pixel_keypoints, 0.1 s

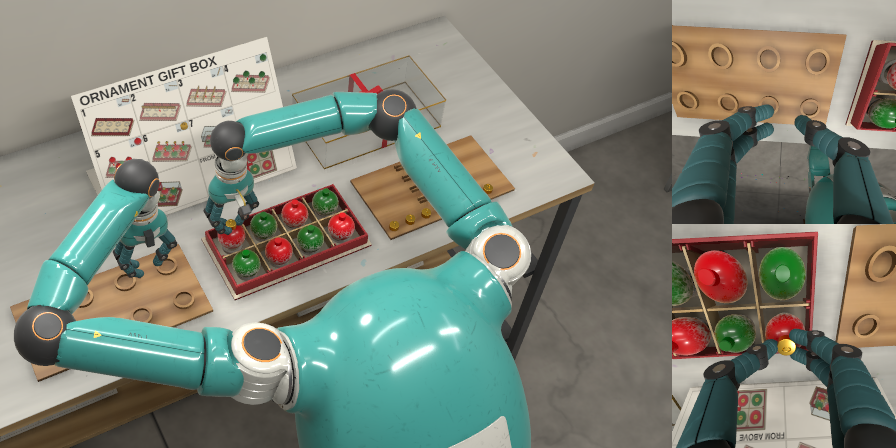R -208 -4 1841, -7 62 78, -88 33 -35, 11, tips 0 -15 145, 12 14 147, -12 14 146. L -352 73 1714, -9 62 78, 88 -32 35, 23, tips 0 21 145, 12 -19 146, -12 -19 147. Base. Camera 1543, 5 -62 -79

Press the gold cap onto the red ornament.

R395437500400493499392498501t500509496i500493497m500493497 L307497500t500500500i500500500m500500500 B500500500
